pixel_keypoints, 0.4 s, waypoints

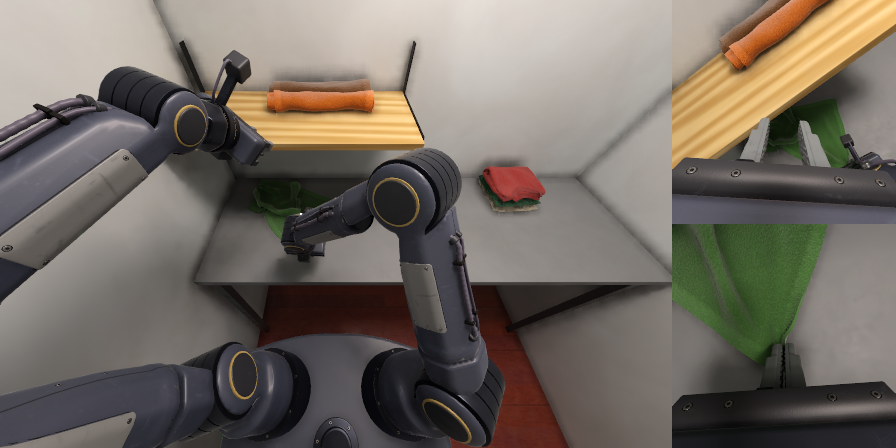R -85 95 736, 3 33 94, 100 6 -5, 3. L -155 -171 450, 14 -24 96, 76 65 6, 33. Base. Head 0 52. Camera 1468, 0 -61 -79

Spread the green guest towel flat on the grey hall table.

R487537474486553473490553475 L385357500 E501499
